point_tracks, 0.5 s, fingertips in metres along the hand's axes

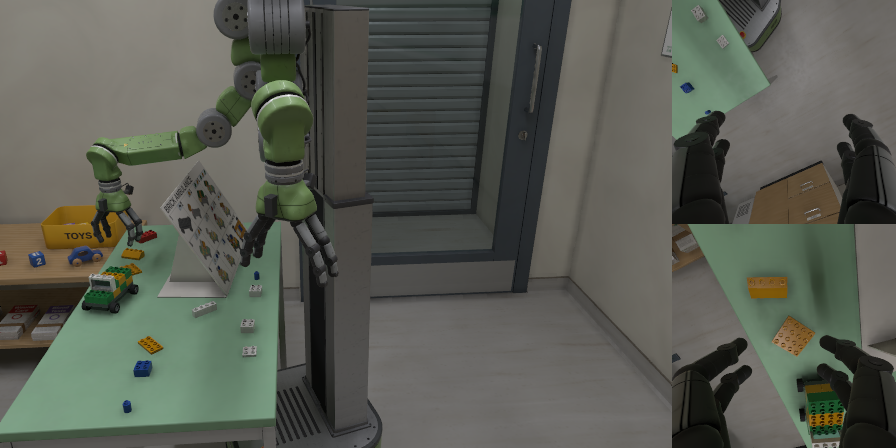R -637 40 1631, 0 92 39, 96 10 -24, 80, tips 18 -48 147, 18 48 147, -18 48 147, -18 -48 147. L -79 67 922, 0 92 39, 89 18 -43, 126, tips 18 74 147, 18 -74 147, -18 -74 147, -18 74 147. Base. Camera 1507, 0 -92 -40
0: (111.6, 198.2, 1.585)
1: (103.3, 234.8, 1.643)
2: (133.1, 238.4, 1.619)
3 thumb: (0.018, -0.048, 0.147)
4 index: (0.018, 0.048, 0.147)
5 middle: (-0.018, 0.048, 0.147)
6 ring: (-0.018, -0.048, 0.147)
10: (284.5, 195.5, 0.875)
11: (325.9, 273.1, 0.891)
12: (251.1, 254.4, 0.953)
13 thumb: (0.018, 0.074, 0.147)
14 index: (0.018, -0.074, 0.147)
15 middle: (-0.018, -0.074, 0.147)
16 ring: (-0.018, 0.074, 0.147)
base: (0.000, 0.000, 0.000)

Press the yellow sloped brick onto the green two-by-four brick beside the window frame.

0: (118.5, 196.1, 1.651)
1: (110.5, 231.0, 1.711)
2: (138.7, 234.8, 1.685)
3 thumb: (0.018, -0.049, 0.147)
6 ring: (-0.018, -0.047, 0.147)
10: (284.2, 195.2, 0.875)
11: (325.7, 272.8, 0.891)
12: (250.9, 254.2, 0.954)
